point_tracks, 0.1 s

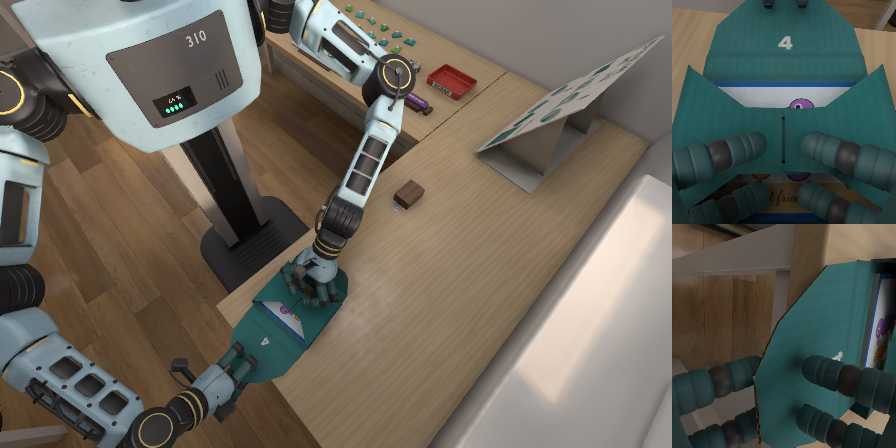R -183 294 639, 42 -10 90, 46 -84 -30, 19, tips 19 -17 109, 19 18 109, -19 15 109, -19 -15 109. L -79 168 683, -41 82 39, -78 -54 31, 19, tips 19 17 109, 19 -18 109, -19 -17 109, -19 17 109. Base. Camera 694, 0 -49 -87
0: (202.2, 397.0, 0.531)
1: (245.0, 368.4, 0.645)
2: (251.8, 355.6, 0.634)
3: (0.019, -0.017, 0.109)
4: (0.019, 0.018, 0.109)
5: (-0.019, 0.015, 0.109)
6: (-0.019, -0.015, 0.109)
10: (321.1, 255.9, 0.636)
11: (293.6, 292.1, 0.689)
12: (306.5, 302.7, 0.677)
13: (0.019, 0.017, 0.109)
14: (0.019, -0.018, 0.109)
15: (-0.019, -0.017, 0.109)
16: (-0.019, 0.017, 0.109)
base: (0.000, 0.000, 0.000)

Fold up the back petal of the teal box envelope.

0: (203.0, 397.2, 0.532)
1: (246.7, 366.4, 0.644)
2: (251.8, 356.7, 0.635)
3: (0.019, -0.012, 0.109)
4: (0.019, 0.013, 0.109)
5: (-0.019, 0.010, 0.109)
6: (-0.019, -0.010, 0.109)
10: (321.2, 256.6, 0.641)
11: (293.6, 292.4, 0.694)
12: (306.5, 303.0, 0.682)
15: (-0.019, -0.018, 0.111)
16: (-0.019, 0.018, 0.111)
